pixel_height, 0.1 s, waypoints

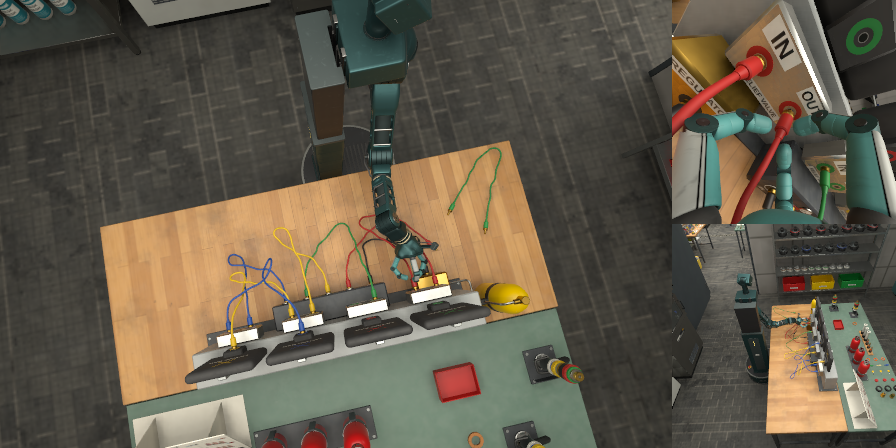R 273 1325 -8, 20 33 -92, -81 -48 -34, 30, tips 0 -24 136, 18 10 135, -22 13 136. Base. Camera 1482, 0 99 14, 100 0 0

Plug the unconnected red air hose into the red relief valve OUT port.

R413279157501500501501t500499500i502502501m501499501 B501500500
